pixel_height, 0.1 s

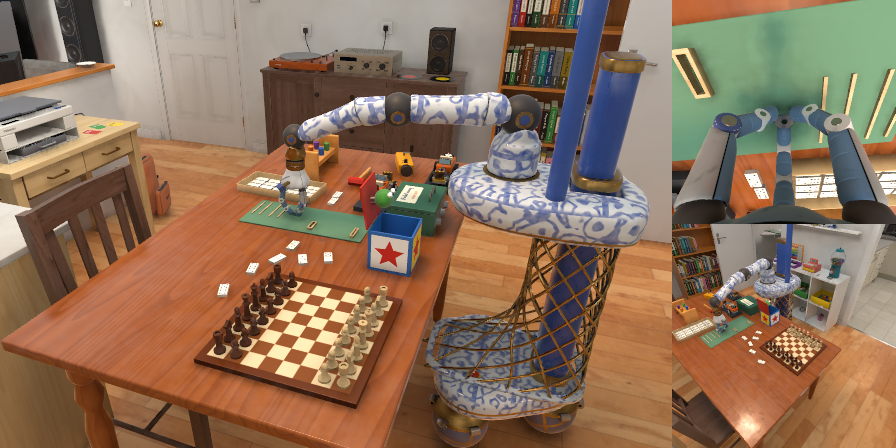R -132 738 1526, -2 100 0, -55 -1 84, 17, tips 0 -16 146, 14 8 146, -15 9 146. Base. Camera 760, 0 46 89, 100 0 0

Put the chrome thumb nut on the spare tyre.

R295209025500500500484t500509496i492495496m510494494
